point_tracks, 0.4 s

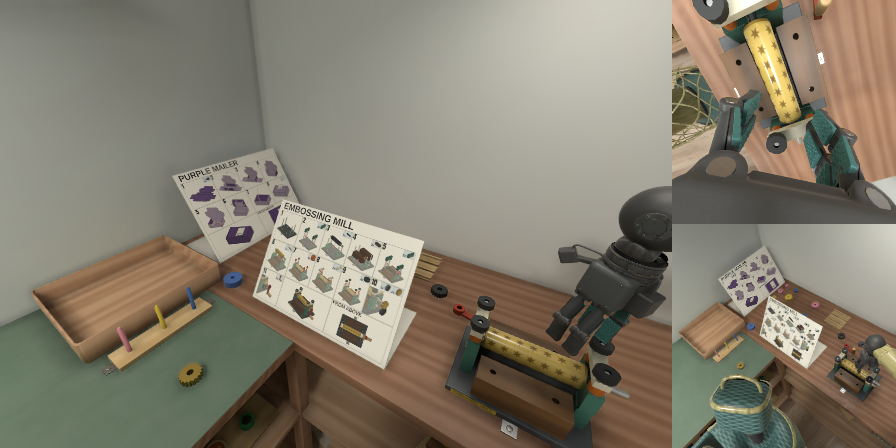R 427 189 507, -4 85 53, 95 -14 28, 68. Base. Camera 599, 0 -88 -47
0: (617.4, 280.2, 0.443)
1: (561.3, 337.7, 0.494)
2: (597.1, 325.4, 0.519)
base: (0.000, 0.000, 0.000)

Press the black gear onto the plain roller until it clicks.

0: (579.2, 256.0, 0.491)
1: (516.2, 294.2, 0.568)
2: (562.0, 303.9, 0.564)
